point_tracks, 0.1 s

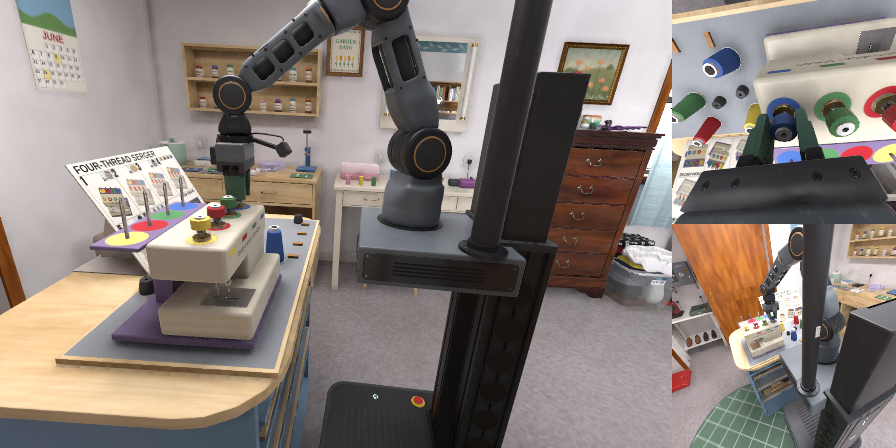R -206 -68 680, -5 94 33, 3 33 -94, 29. Base. Camera 406, 5 -94 -33
0: (234.2, 131.9, 0.640)
1: (240.3, 188.1, 0.703)
2: (234.4, 193.7, 0.657)
base: (0.000, 0.000, 0.000)

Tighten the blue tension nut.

0: (234.4, 131.8, 0.639)
1: (241.4, 188.9, 0.696)
2: (233.6, 192.8, 0.663)
